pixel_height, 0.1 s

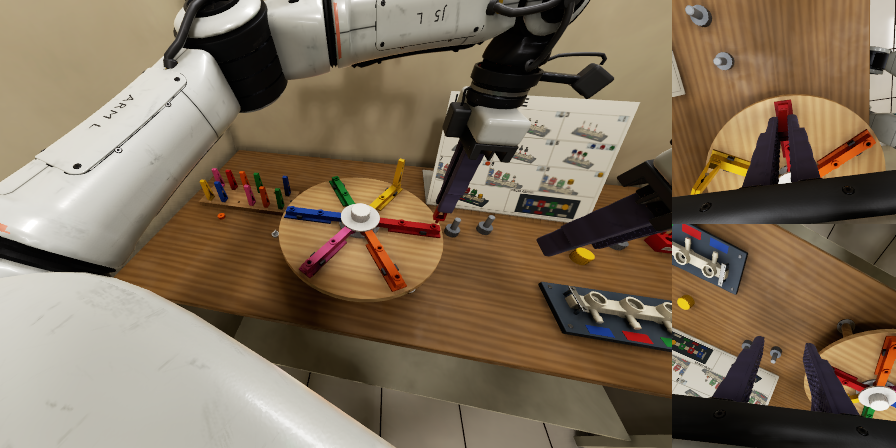R 292 209 175, 8 93 36, -99 12 -10, 50. L 195 260 308, 0 100 0, -18 0 -98, 11. Base. Head 28 46. Camera 444, 0 72 70, 100 0 0

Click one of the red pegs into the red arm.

R576240234 L443202181500500500489
